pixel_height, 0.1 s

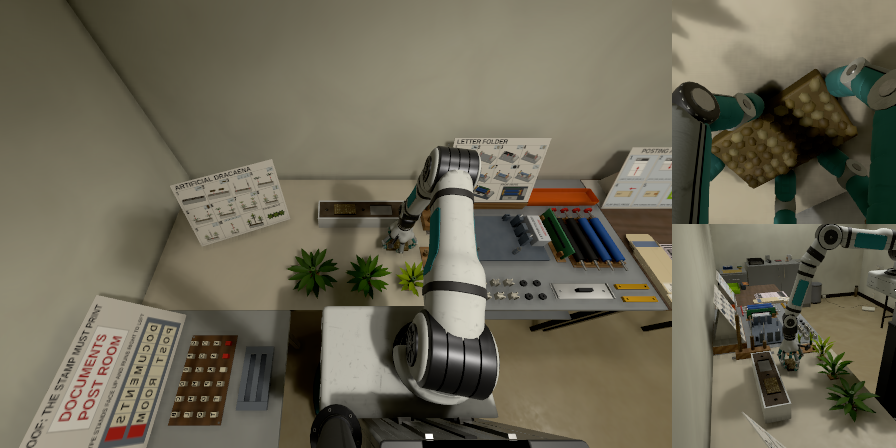R 280 1030 555, 1 100 0, 2 0 100, 56, tips 0 -37 147, 55 -18 147, 20 30 146, -20 30 146, -55 -17 147. Base. Head 0 57. Camera 1048, 0 84 54, 100 0 0

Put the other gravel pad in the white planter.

R397241031500500500486t500514495i482505497m491484493r508484494l519506497 B500500500
